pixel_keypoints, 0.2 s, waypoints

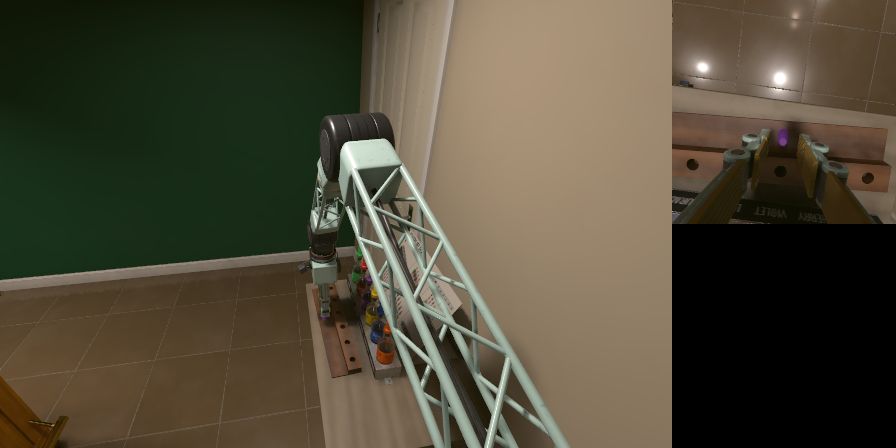R -44 311 1205, 0 85 52, -16 -51 84, 40. Base. Camera 967, 0 -85 -52

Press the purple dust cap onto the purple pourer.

R487592509488636509486619509 B500500500
